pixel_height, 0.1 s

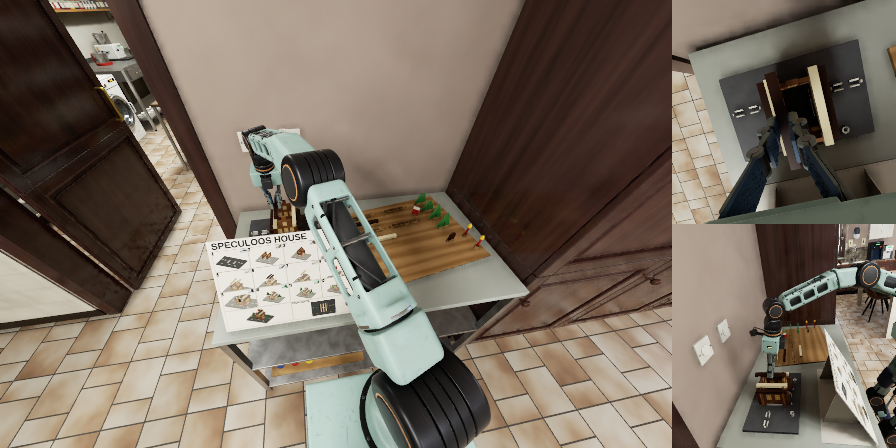R -236 552 681, -3 98 17, 99 0 17, 14. Base. Camera 743, 0 70 72, 100 0 0

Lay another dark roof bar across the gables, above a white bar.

R275203186500500500494 B500500500
